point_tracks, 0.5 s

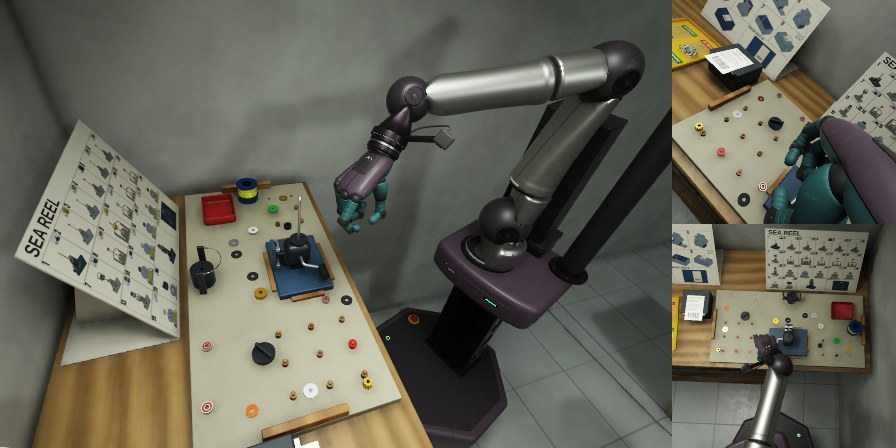R 50 9 637, 2 85 53, -78 35 -52, 13, tips 17 27 106, 17 66 107, 6 43 74, -10 41 66, -21 39 59. Base. Camera 1484, 9 -76 -64
0: (363.6, 166.7, 0.574)
1: (369.0, 224.9, 0.646)
2: (355.6, 231.4, 0.629)
3: (0.017, 0.027, 0.106)
4: (0.017, 0.066, 0.107)
5: (0.006, 0.043, 0.074)
6: (-0.010, 0.041, 0.066)
7: (-0.021, 0.039, 0.059)
base: (0.000, 0.000, 0.000)

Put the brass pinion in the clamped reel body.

0: (364.7, 250.5, 0.539)
1: (374.6, 305.0, 0.604)
2: (359.9, 314.7, 0.586)
3: (0.017, 0.026, 0.107)
4: (0.017, 0.068, 0.108)
5: (0.006, 0.044, 0.075)
6: (-0.010, 0.041, 0.067)
